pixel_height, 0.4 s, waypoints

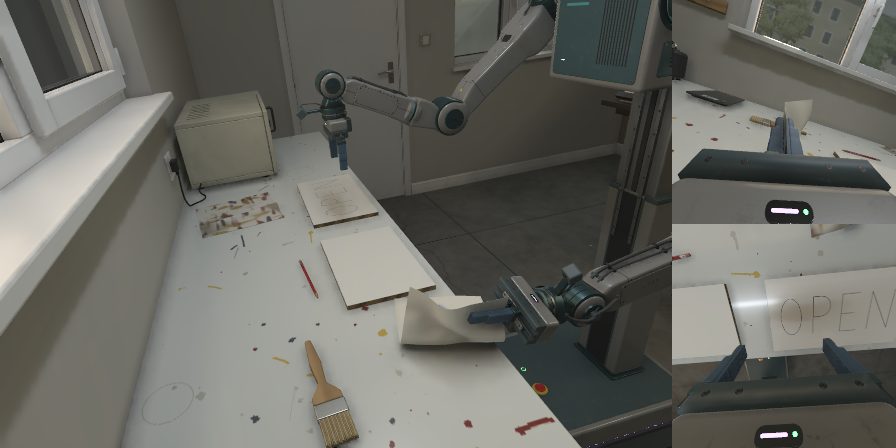R -36 382 1152, 0 100 0, -22 0 97, 110. L 177 473 547, -95 -18 -26, -22 -24 95, 2. Camera 565, -5 45 89, 99 11 0

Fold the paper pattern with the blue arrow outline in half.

R338158184500500500500 L470308094477500495499
